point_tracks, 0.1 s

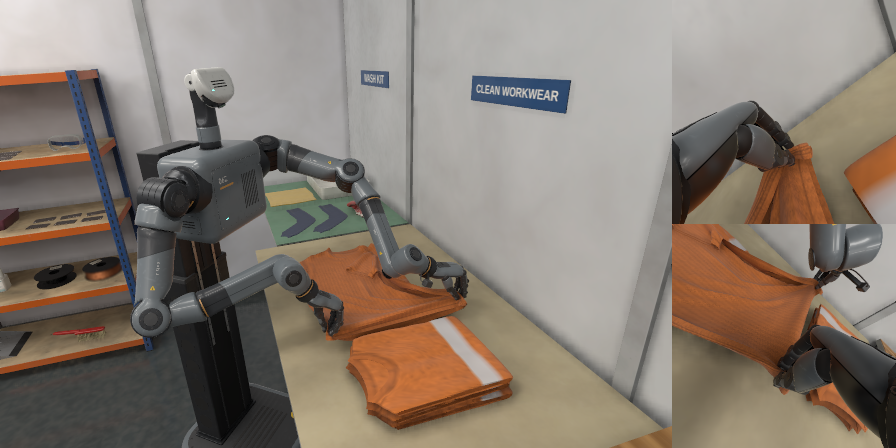R -23 292 1172, 1 93 36, 96 -11 27, 0, tips 17 38 125, 24 53 125, 6 52 126, -13 47 121. L 382 215 1269, 40 81 43, -88 47 -7, 2, tips 16 -35 125, 24 -55 126, 6 -53 126, -13 -48 121. Base. Camera 791, -6 -92 -38
0: (326.5, 288.5, 1.129)
1: (323.7, 326.0, 1.170)
2: (330.4, 324.8, 1.175)
3: (0.017, 0.038, 0.125)
4: (0.024, 0.053, 0.125)
5: (0.006, 0.052, 0.126)
6: (-0.013, 0.047, 0.121)
10: (447.9, 262.9, 1.217)
11: (455.7, 294.5, 1.268)
12: (461.9, 291.0, 1.269)
13: (0.016, -0.035, 0.125)
14: (0.024, -0.055, 0.126)
15: (0.006, -0.053, 0.126)
16: (-0.013, -0.048, 0.121)
base: (0.000, 0.000, 0.000)

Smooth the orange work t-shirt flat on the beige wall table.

0: (326.1, 290.6, 1.131)
1: (323.5, 328.0, 1.171)
2: (330.2, 326.8, 1.177)
3: (0.019, 0.060, 0.117)
4: (0.023, 0.042, 0.121)
5: (0.006, 0.042, 0.121)
6: (-0.013, 0.048, 0.121)
10: (449.3, 265.9, 1.218)
11: (457.5, 297.2, 1.269)
12: (463.0, 294.0, 1.271)
13: (0.017, -0.050, 0.121)
14: (0.023, -0.047, 0.123)
15: (0.006, -0.048, 0.123)
